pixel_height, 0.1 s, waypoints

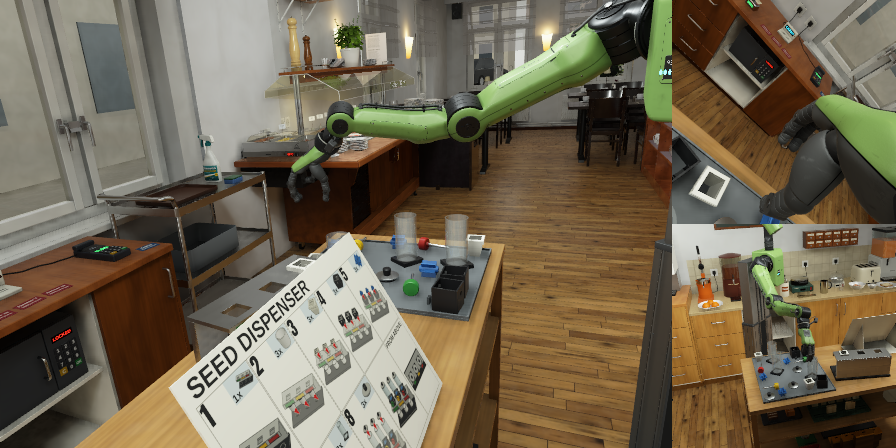R -88 302 1192, 6 98 18, -94 0 34, 62, tips 15 8 124, 24 85 125, 6 85 125, -10 40 66. Base. Camera 519, -2 30 95, 100 8 0

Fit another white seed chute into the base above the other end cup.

R312210177500501499501t500500500i500500500m500500500r500500500 B500500500
